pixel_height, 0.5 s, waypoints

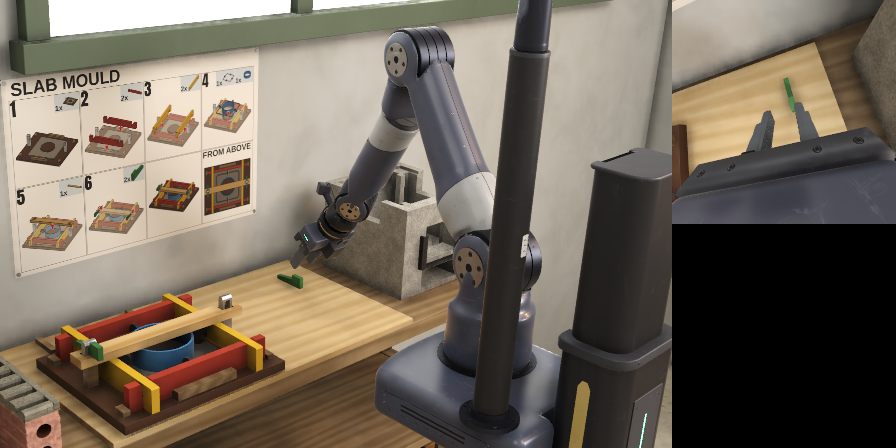R -33 791 1882, -44 77 46, 73 1 68, 32. Base. Camera 879, 2 35 94, 100 -4 0

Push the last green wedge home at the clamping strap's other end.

R303263072501500500500 B500500500
